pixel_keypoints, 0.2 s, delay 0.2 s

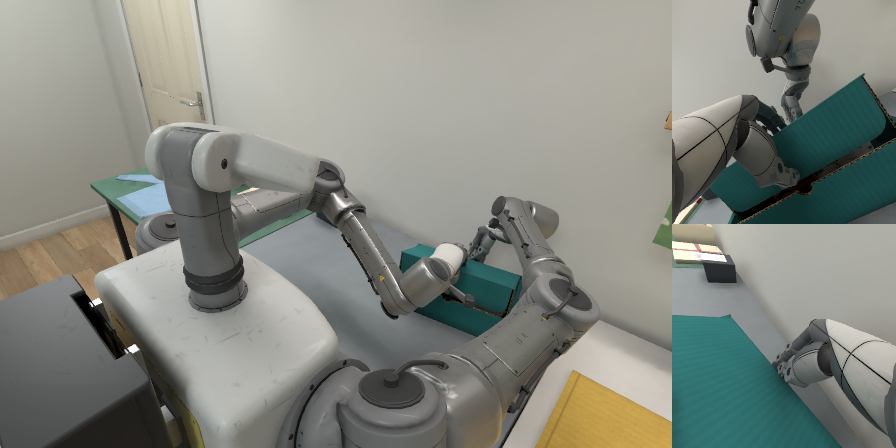R 389 102 1097, -35 81 46, 4 -48 88, 0, tips 20 57 130, 27 60 137, 5 45 132, -11 51 131. L 294 128 958, 27 49 83, -45 82 -34, 63, tips 12 -11 134, 25 -91 135, 7 -91 135, -11 -90 132. Base. Camera 724, 1 -86 -51

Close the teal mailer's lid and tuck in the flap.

R658501501636555500634549500t501517491i493477490m501498498r500500500 L614555504611602508620565502t501492500i500504500m500501500r500504500 B500500500
